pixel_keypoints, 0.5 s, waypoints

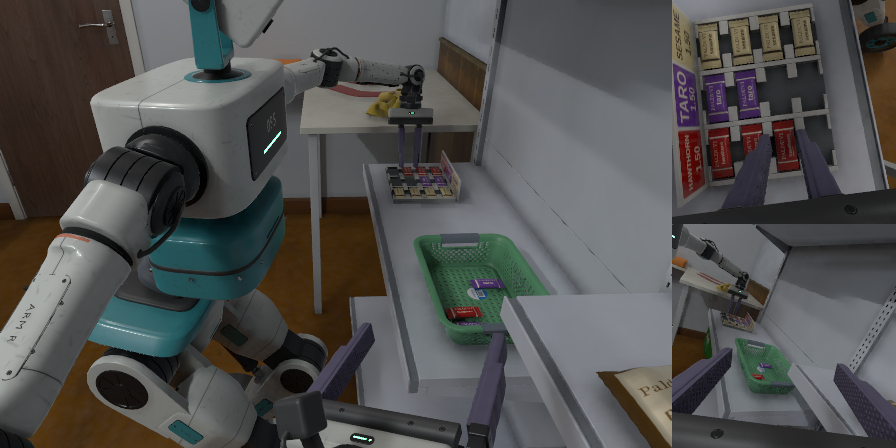R 92 122 468, 45 -38 81, 87 -3 -50, 128. L 225 -188 1428, 0 97 24, -100 0 -1, 32. Base. Camera 589, -1 -87 -50

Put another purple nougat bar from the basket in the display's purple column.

R546809500524667500665688500 L586349354585420341601413363 B500500500
